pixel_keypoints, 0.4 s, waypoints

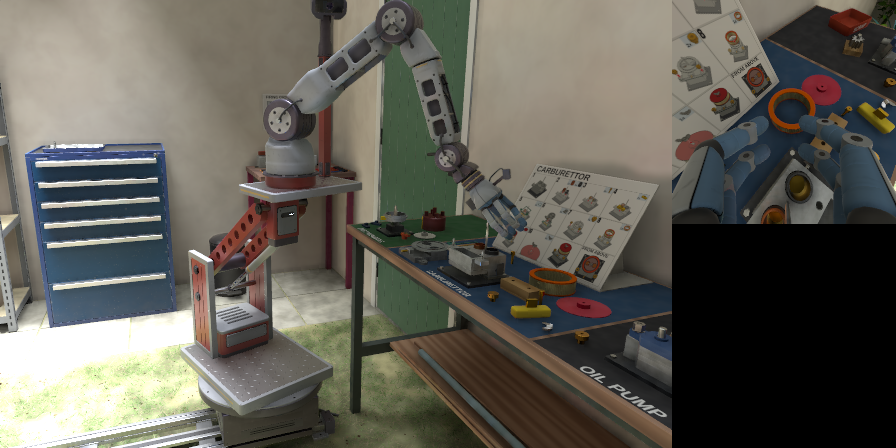R 468 12 1312, 62 77 -16, -48 21 -85, 33, tips 18 -25 147, 18 24 146, -18 24 147, -18 -25 146. Base. Camera 473, 1 -97 -25

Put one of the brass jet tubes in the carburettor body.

R654455535683499549685504554t500504500i500497500m500497500r500503500 B500500500
